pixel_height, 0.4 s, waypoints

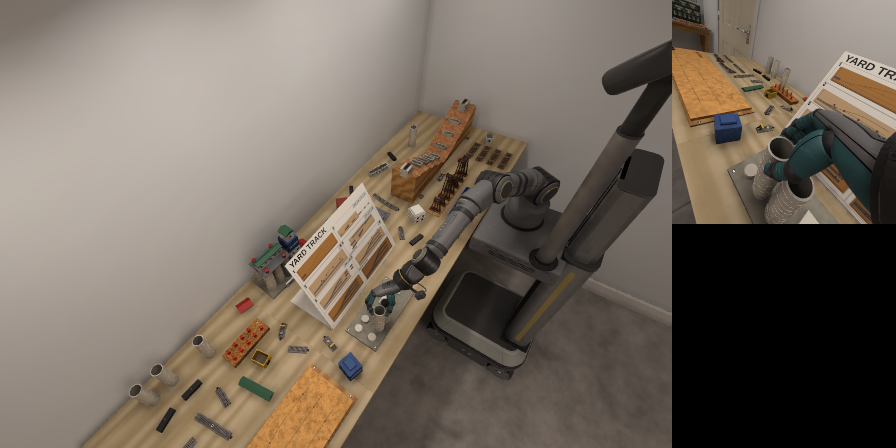R 56 964 465, -15 89 -43, -98 -9 17, 29, tips 13 18 105, 18 59 105, 3 60 105. Base. Camera 1091, -6 76 65, 100 8 0

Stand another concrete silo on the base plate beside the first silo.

R378313111501500500485t501511498i499493499m500496499 B500500500
